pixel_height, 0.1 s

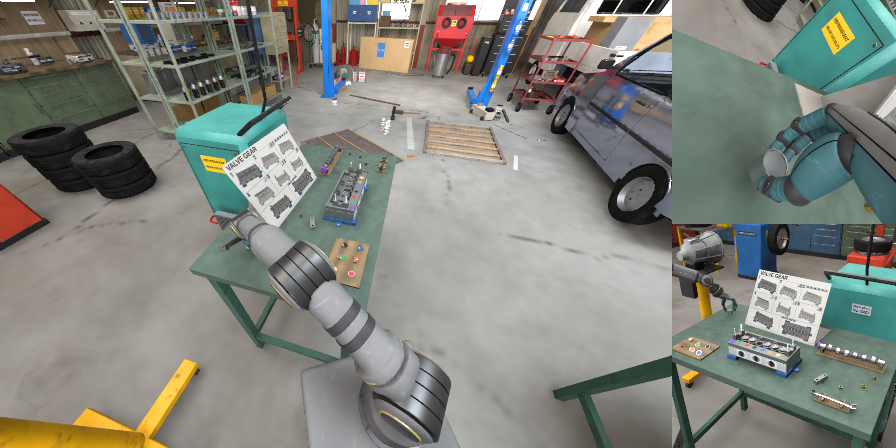R -301 605 513, 0 100 -1, -48 0 88, 23, tips 12 20 104, 21 55 106, 6 55 105. Base. Camera 653, 0 70 72, 100 0 0

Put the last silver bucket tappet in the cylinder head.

R267237070500500500486t501512497i499493498m500496499 B500500500
